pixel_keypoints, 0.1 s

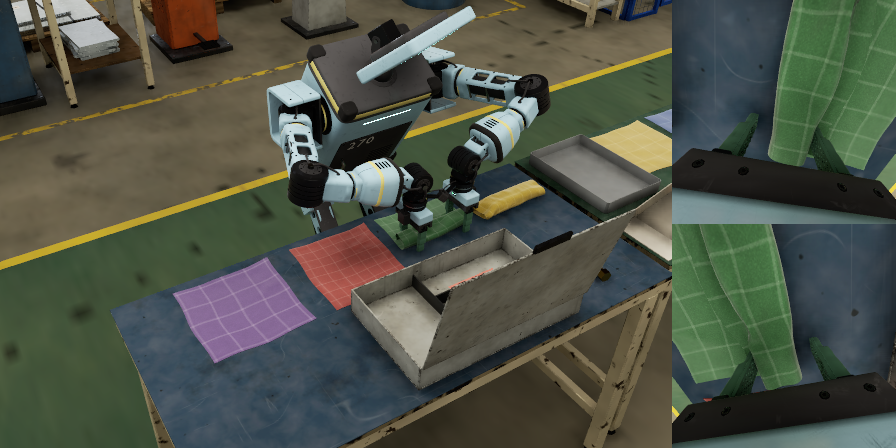R 218 44 2011, 1 79 61, 52 52 -68, 69. L 360 -9 2080, 2 80 60, -51 -52 69, 70. Base. Camera 1272, -1 -80 -61

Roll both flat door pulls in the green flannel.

R577472499566511498583533501 L623445499611485498628505501 B500500500
